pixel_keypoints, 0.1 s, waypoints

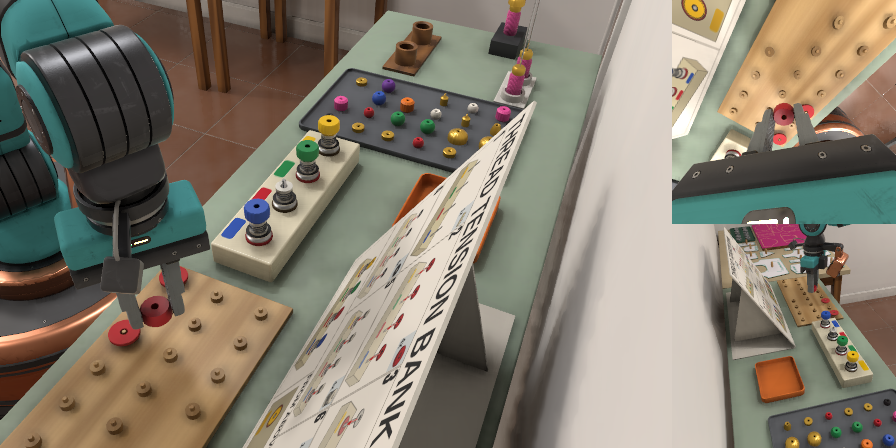R -169 77 576, -2 73 68, -90 28 -33, 28. Camera 536, 2 -73 -68

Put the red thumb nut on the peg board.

R292496507340624505296646509
